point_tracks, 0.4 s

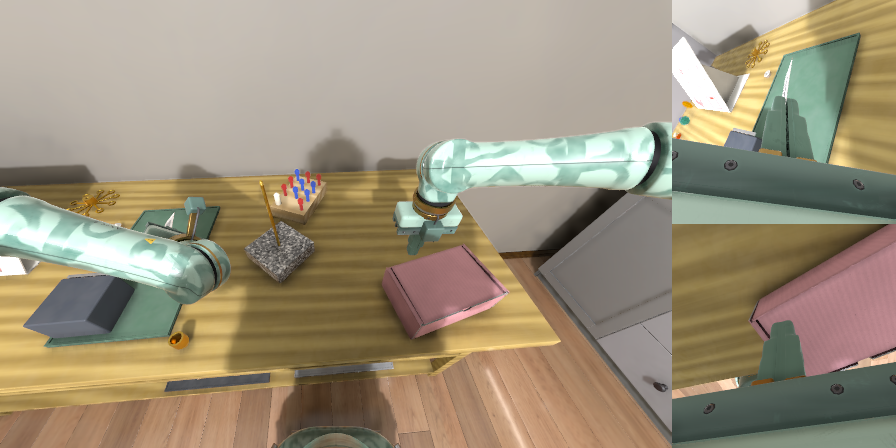R 171 55 500, -1 70 72, 100 -2 3, 0. L -346 19 468, -69 -23 69, 60 36 72, 0. Base. Head 0 46. Camera 549, 0 -69 -72
0: (428.4, 207.5, 0.414)
1: (407.4, 247.7, 0.499)
2: (416.3, 247.5, 0.500)
10: (181.5, 250.3, 0.385)
11: (174.7, 233.7, 0.475)
12: (163.8, 230.5, 0.461)
base: (0.000, 0.000, 0.000)
head: (0.000, 0.803)

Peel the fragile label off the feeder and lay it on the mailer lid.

0: (428.4, 207.5, 0.414)
1: (407.3, 247.6, 0.500)
2: (416.2, 247.4, 0.500)
10: (181.4, 250.2, 0.386)
11: (174.6, 233.7, 0.476)
12: (163.6, 230.4, 0.461)
base: (-0.022, -0.028, 0.002)
head: (-0.002, 0.804)
